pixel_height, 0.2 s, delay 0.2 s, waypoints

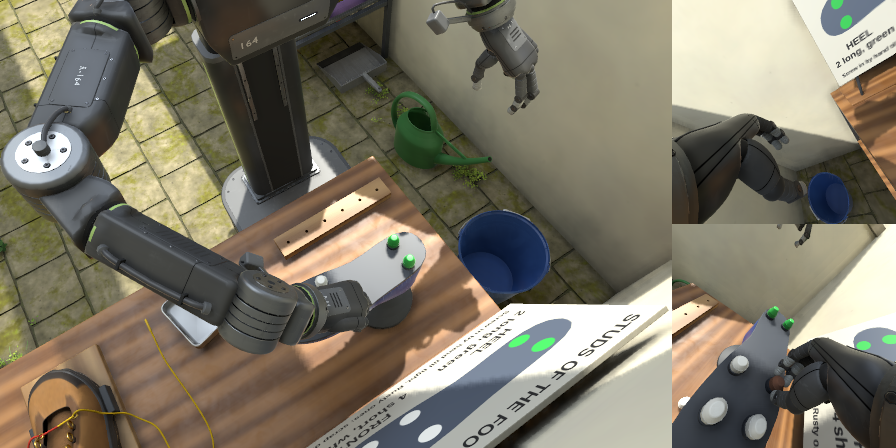R -17 668 186, -1 100 0, 93 1 37, 13, tips 11 26 104, 21 56 106, 5 49 103, -9 36 47, -18 35 43. L 226 578 500, 0 100 0, -76 0 65, 53, tips 13 -7 104, 20 -72 106, 5 -72 105, -8 -34 55, -18 -33 50. Base. Camera 864, -3 90 44, 100 4 0

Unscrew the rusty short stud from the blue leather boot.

R339309196500607500503t502499499i500502500m500502500r500499500l500499501 L495093286500500500499t500500500i500500500m500500500r500500499l500500500 B500500500
